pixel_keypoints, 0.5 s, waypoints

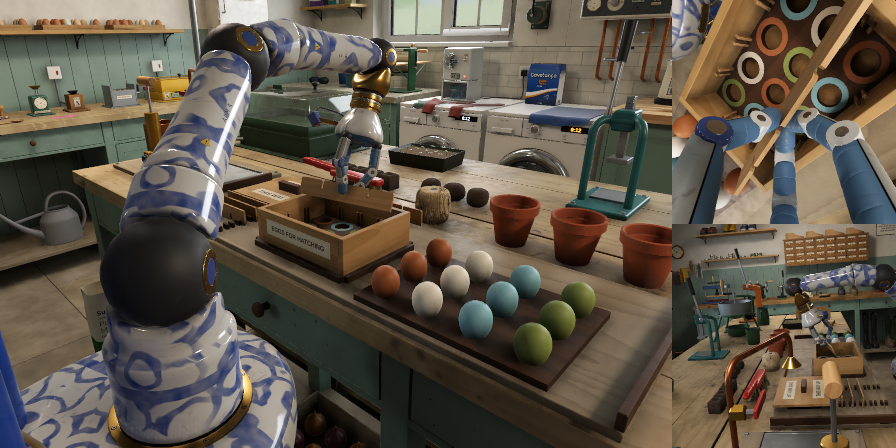R 20 -68 907, -23 97 0, 54 12 83, 0, tips 0 -11 146, 5 4 146, -6 4 145. Base. Camera 386, -2 -93 -36

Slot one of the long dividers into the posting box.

R527374502507463509511466503t500512494i486491490m513491491 B500500500
